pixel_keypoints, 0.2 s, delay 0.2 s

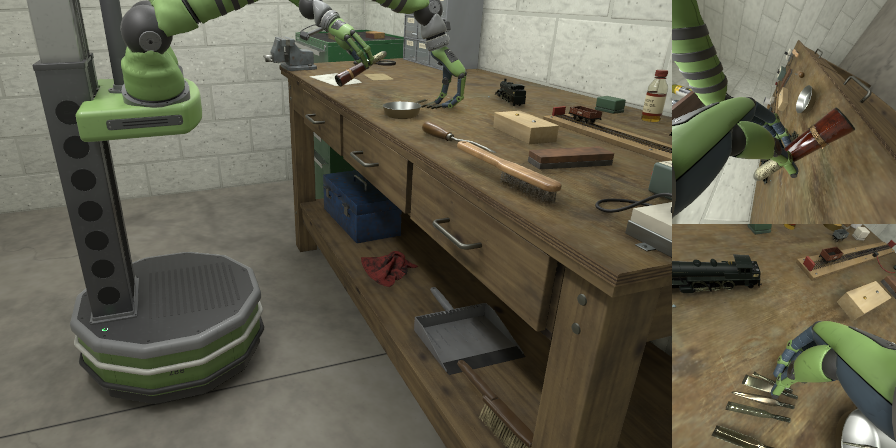R 307 -356 1526, -13 74 66, 74 51 -44, 12, tips 15 28 147, 23 55 144, 6 55 144. L 87 -486 1605, 61 72 33, -34 -14 93, 23, tips 15 -24 147, 23 -62 144, 6 -62 144. Camera 1230, -1 -91 -41

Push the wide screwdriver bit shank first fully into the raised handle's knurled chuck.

R615258502601314501607319503t500503499i500495500m500496501 L503211500526261495529259504t501477499i498517493m499510495
